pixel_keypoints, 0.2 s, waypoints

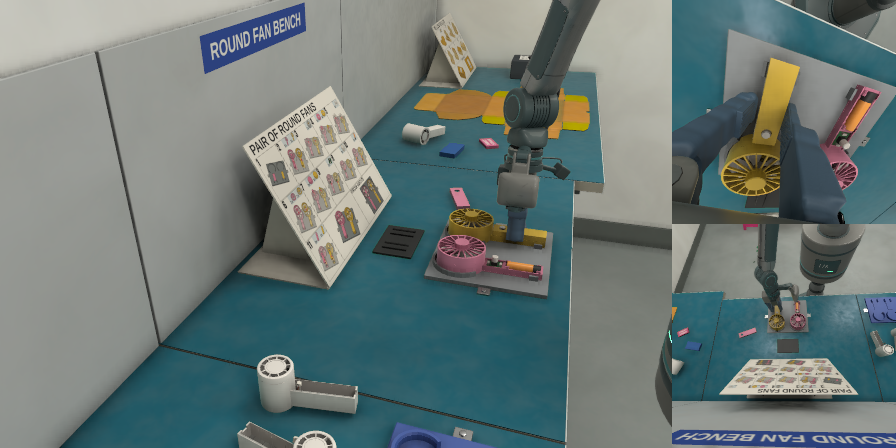R 356 20 1154, -1 94 34, -36 31 -88, 34. Base. Camera 594, -3 -89 -46

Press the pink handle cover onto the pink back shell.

R684426501678507501676520501 B500500500
